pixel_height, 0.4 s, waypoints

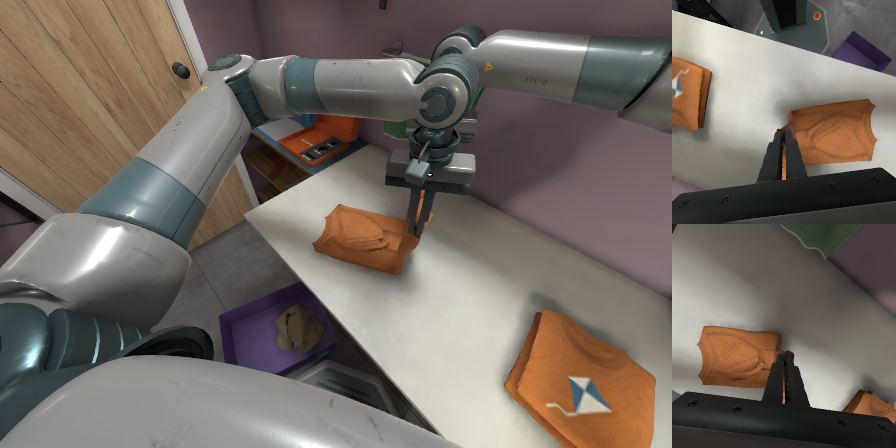R 227 367 453, 8 100 -3, 93 -8 -35, 4. L 169 369 299, 12 99 -4, -93 13 35, 6. Base. Head 18 50. Camera 569, 0 77 64, 100 0 0

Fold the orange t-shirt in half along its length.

R393177187498500495499 L378221184497500492499 B500500500
